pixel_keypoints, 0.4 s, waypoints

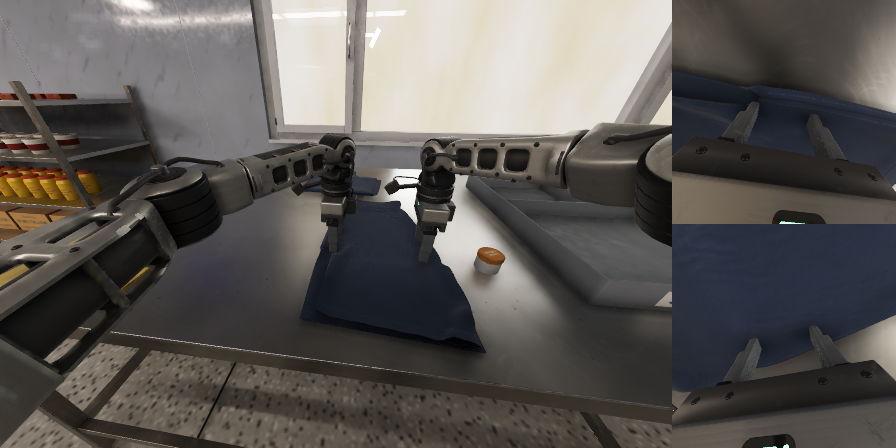R 199 52 522, 0 87 50, 19 -49 85, 69. L 2 35 555, 0 86 50, 19 -50 85, 68. Base. Head 10 30. Camera 326, 0 -87 -50

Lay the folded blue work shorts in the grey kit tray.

R593466507 L500456506503510500496537512 B500500500
